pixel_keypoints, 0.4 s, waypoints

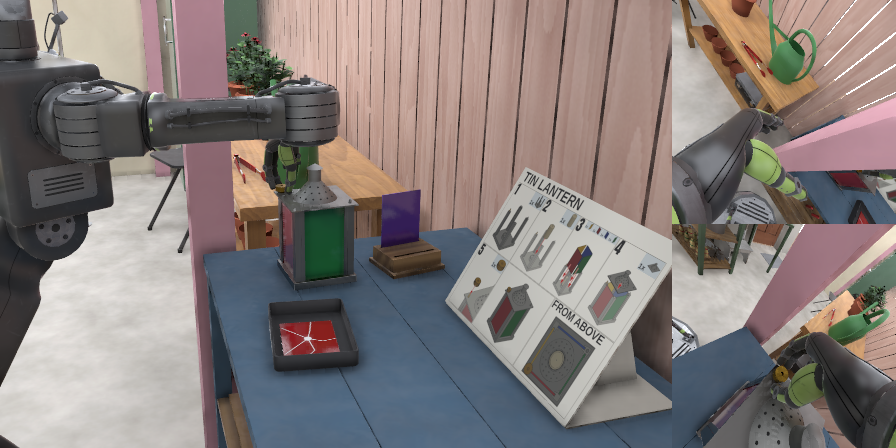R -113 -82 1507, 0 94 34, -61 -27 75, 31, tips 15 24 125, 23 70 125, 6 70 126, -10 40 66, -22 39 59. L -507 -286 1647, 78 58 -23, -26 -4 -96, 96, tips 15 12 123, 21 -106 124, 4 -106 125, -13 -107 122, -28 -104 102. Base. Camera 1427, 0 -94 -34

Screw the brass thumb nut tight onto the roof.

R443357501459441512432441490t500500500m500500500r500500499l500500500 L243272500265305500293320500 B500500500
